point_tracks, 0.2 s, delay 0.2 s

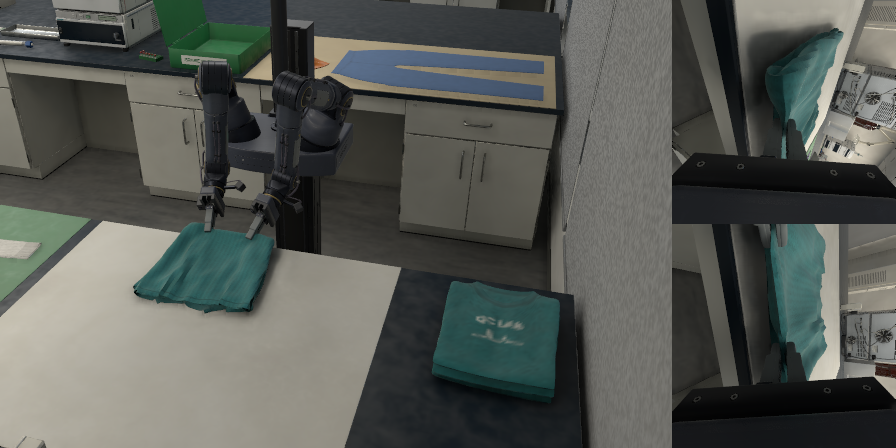R -381 17 2019, -2 88 -48, -13 -48 -87, 7. L -251 37 1988, -43 82 -39, -13 -48 -87, 5. Base. Camera 1128, 0 -85 -53
0: (212.4, 194.5, 2.077)
1: (209.2, 230.9, 2.030)
2: (206.7, 226.7, 2.007)
10: (268.8, 202.9, 2.035)
11: (248.9, 233.7, 1.977)
12: (250.9, 237.6, 1.999)
base: (0.000, 0.000, 0.000)

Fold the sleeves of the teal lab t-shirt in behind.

0: (215.9, 194.9, 2.103)
1: (212.7, 230.7, 2.056)
2: (210.3, 226.7, 2.034)
10: (271.7, 203.0, 2.061)
11: (252.3, 233.8, 2.006)
12: (253.9, 236.9, 2.023)
